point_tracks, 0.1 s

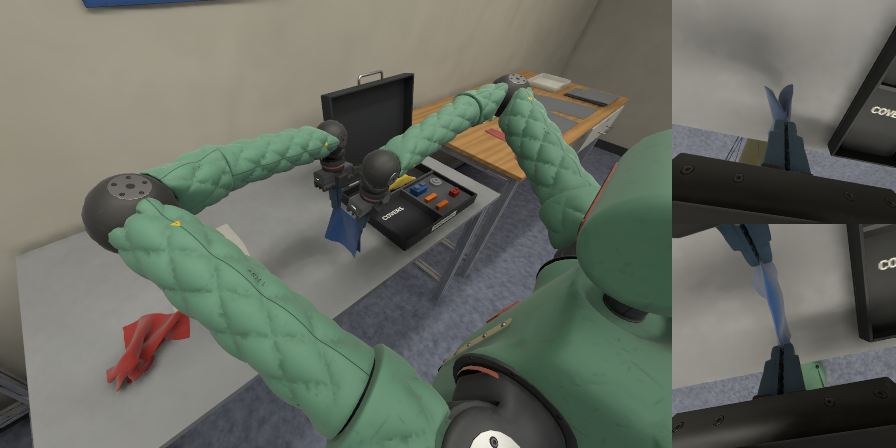R 72 1 854, -15 62 77, 77 -42 48, 3. L 1 -61 913, 7 81 59, 77 -42 48, 2. Base. Camera 772, 4 -72 -69
0: (370.3, 194.2, 0.762)
1: (357.3, 224.9, 0.849)
2: (363.1, 221.6, 0.860)
10: (332.2, 167.0, 0.843)
11: (338.0, 201.7, 0.919)
12: (332.4, 204.5, 0.908)
base: (0.000, 0.000, 0.000)

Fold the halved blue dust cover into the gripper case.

0: (380.2, 189.1, 0.778)
1: (366.8, 219.6, 0.866)
2: (371.7, 216.8, 0.875)
10: (342.1, 162.9, 0.859)
11: (346.7, 197.4, 0.935)
12: (341.9, 199.8, 0.925)
